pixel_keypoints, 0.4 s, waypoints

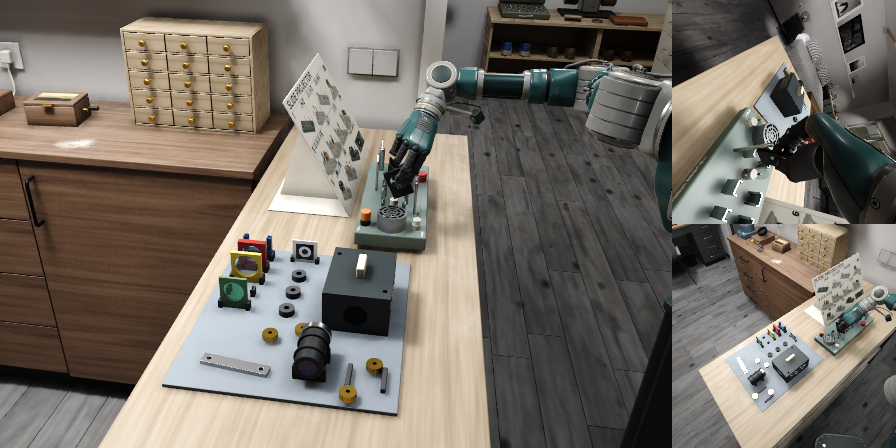R 143 -99 1346, -42 80 42, -15 40 -90, 1, tips 16 37 124, 25 53 126, 6 54 125, -10 43 56, -22 42 51. Base. Camera 695, 2 -87 -49

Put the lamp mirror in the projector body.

R591354498567427497566430501t501514495i497492497m499494498r501499500l501500500 B500501500
